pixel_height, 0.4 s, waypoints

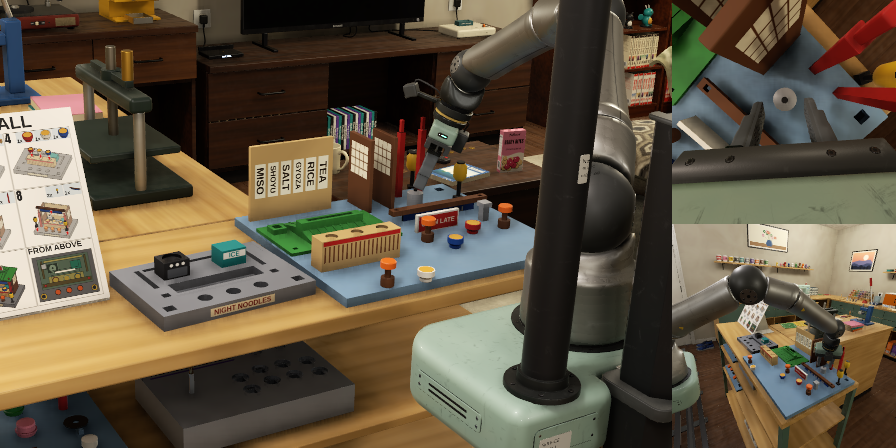R 183 630 1937, -34 94 6, 18 0 98, 45. Base. Camera 701, 1 35 94, 100 -4 0

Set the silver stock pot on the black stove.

R414192040501500500499
